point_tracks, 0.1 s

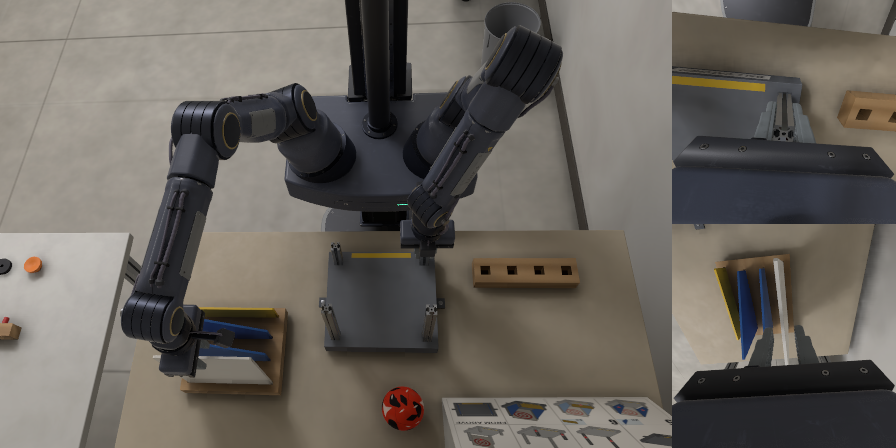R -245 237 992, 9 46 89, -4 89 -45, 27. L 201 65 1237, 9 46 88, 99 -1 -10, 20. Base. Camera 2072, -9 -46 -89
0: (176.9, 335.4, 0.886)
1: (201.8, 340.7, 1.003)
2: (197.8, 366.5, 0.982)
10: (426.8, 228.1, 1.131)
11: (432.7, 251.9, 1.235)
12: (415.0, 251.9, 1.239)
base: (0.000, 0.000, 0.000)

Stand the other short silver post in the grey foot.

0: (177.0, 335.8, 0.886)
1: (201.9, 341.0, 1.003)
2: (197.9, 366.8, 0.982)
10: (426.9, 228.7, 1.133)
11: (437.2, 252.4, 1.237)
12: (410.6, 252.4, 1.242)
